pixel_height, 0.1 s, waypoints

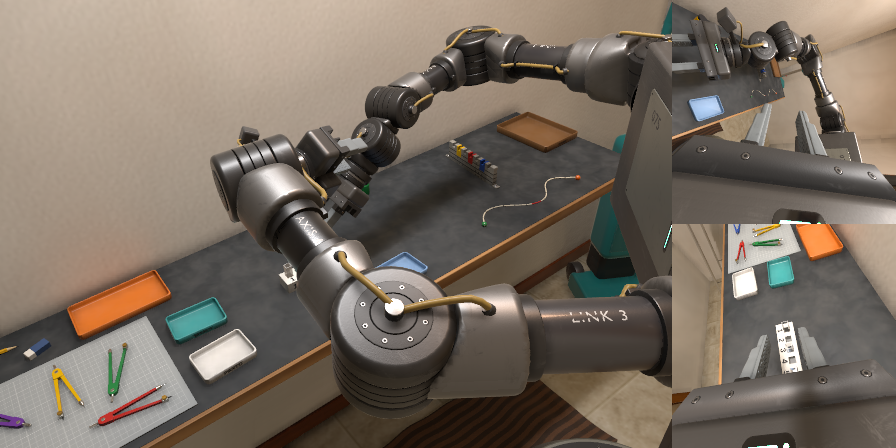R -99 644 866, -65 64 -40, -53 0 85, 40. L -11 413 732, 57 29 77, 59 -80 -14, 36. Camera 752, -4 59 81, 100 8 0

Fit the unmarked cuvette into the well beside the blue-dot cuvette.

R314222120500500499500 L348155339500500500500
